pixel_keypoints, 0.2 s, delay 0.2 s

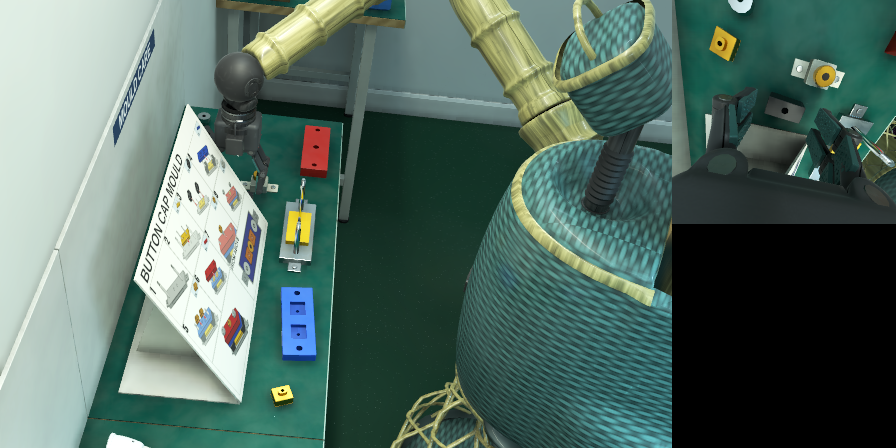R -191 -88 1603, -9 73 67, 99 12 1, 76. Camera 1099, 10 -73 -67

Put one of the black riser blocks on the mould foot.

R403363503378433504426442503
